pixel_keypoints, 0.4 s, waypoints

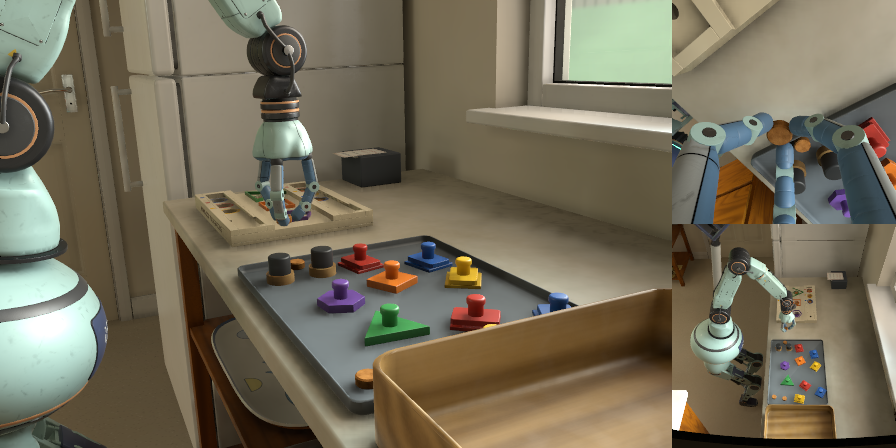R -79 -17 1037, 4 97 25, 77 13 -63, 22, tips 0 -21 147, 12 7 146, -19 12 147. Base. Camera 321, -5 -96 -26

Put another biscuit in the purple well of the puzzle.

R453358614450456609465460614t500502500i499500499m502499499 B500500500
